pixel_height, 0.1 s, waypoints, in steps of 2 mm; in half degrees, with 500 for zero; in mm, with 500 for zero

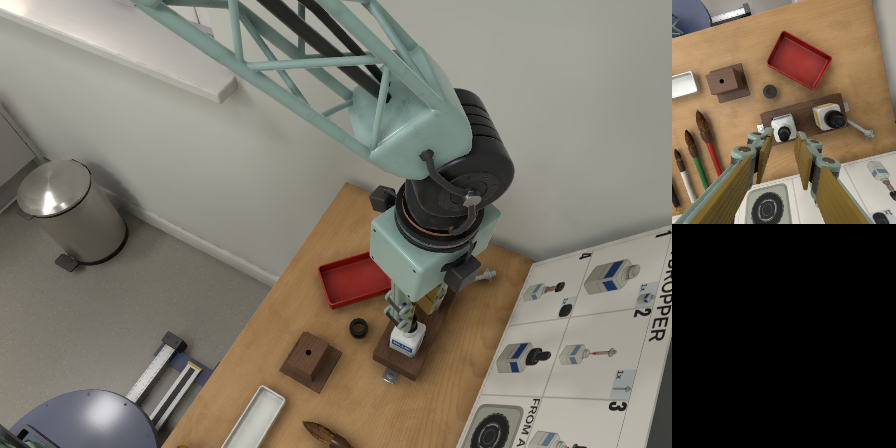R 84 673 295, -1 100 0, 80 1 61, 34. Camera 1689, -4 83 55, 100 4 0

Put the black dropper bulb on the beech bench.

R413307508500500499500
